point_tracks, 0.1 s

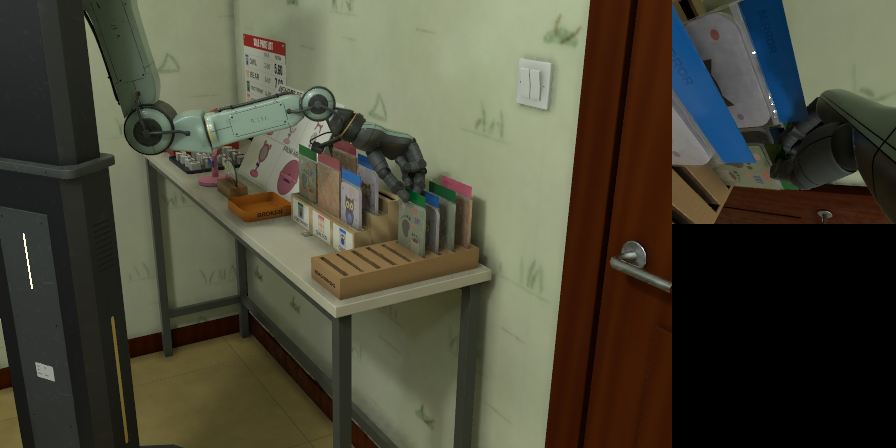R 150 -65 1565, 39 90 -20, 84 -26 47, 0, tips 20 47 150, 31 65 151, 9 65 151, -13 49 80. Base. Camera 1472, -1 -94 -34
0: (383.9, 141.1, 1.590)
1: (403.4, 192.8, 1.561)
2: (411.1, 190.5, 1.570)
3: (0.020, 0.047, 0.150)
4: (0.031, 0.065, 0.151)
5: (0.009, 0.065, 0.151)
6: (-0.013, 0.049, 0.080)
base: (0.000, 0.000, 0.000)

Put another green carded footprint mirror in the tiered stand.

0: (384.1, 141.0, 1.590)
1: (403.5, 192.8, 1.561)
2: (411.2, 190.4, 1.570)
3: (0.023, 0.074, 0.137)
4: (0.028, 0.053, 0.145)
5: (0.007, 0.054, 0.143)
6: (-0.013, 0.049, 0.076)
